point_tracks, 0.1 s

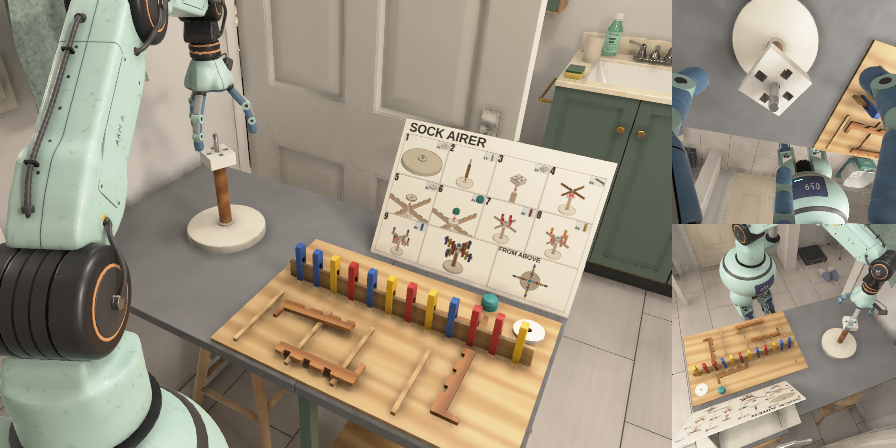R -249 -193 1130, 2 87 50, 71 34 -62, 134, tips 0 -75 147, 65 37 148, -65 38 148. Base. Camera 1540, 0 -83 -55
0: (206.9, 71.5, 1.070)
1: (194.2, 121.3, 1.177)
2: (237.1, 138.8, 1.082)
3: (0.000, -0.075, 0.147)
4: (0.065, 0.037, 0.148)
5: (-0.065, 0.038, 0.148)
base: (0.000, 0.000, 0.000)

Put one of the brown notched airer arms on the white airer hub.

0: (211.4, 78.1, 1.056)
1: (196.2, 129.5, 1.153)
2: (242.1, 144.3, 1.079)
3: (0.000, -0.066, 0.147)
4: (0.057, 0.033, 0.146)
5: (-0.057, 0.033, 0.146)
